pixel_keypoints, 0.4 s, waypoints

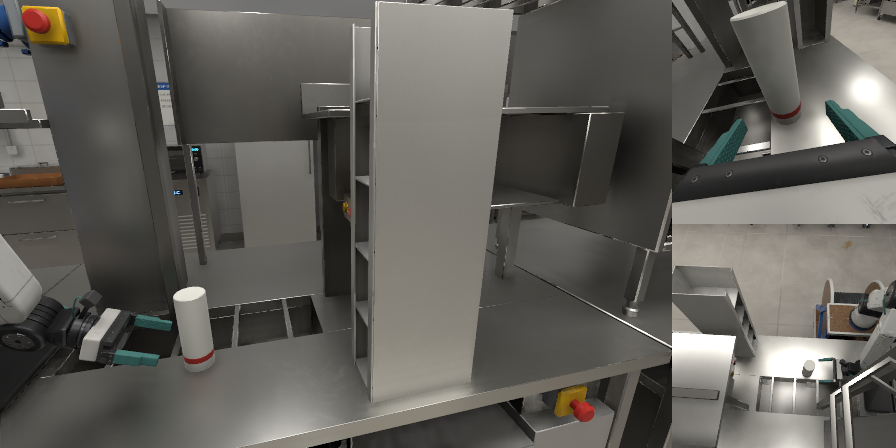R -369 245 705, 91 26 31, 24 27 -93, 110. Camera 500, -2 -96 -29

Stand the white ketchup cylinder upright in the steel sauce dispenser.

R308678545
